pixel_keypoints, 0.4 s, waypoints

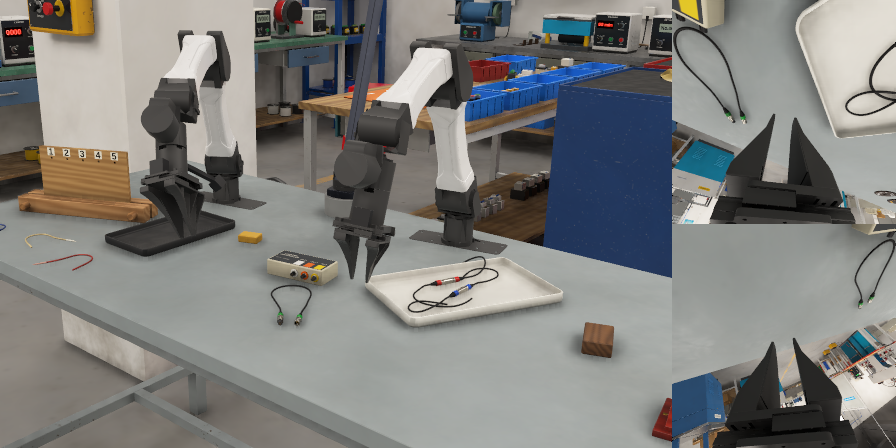R -274 13 1478, 8 96 -28, 91 -19 -37, 24. L 42 85 1350, -20 98 6, 95 21 -24, 24. Camera 564, 1 -95 -31

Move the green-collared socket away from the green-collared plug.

R350418500343512499360506501 L458488477459599478432592467
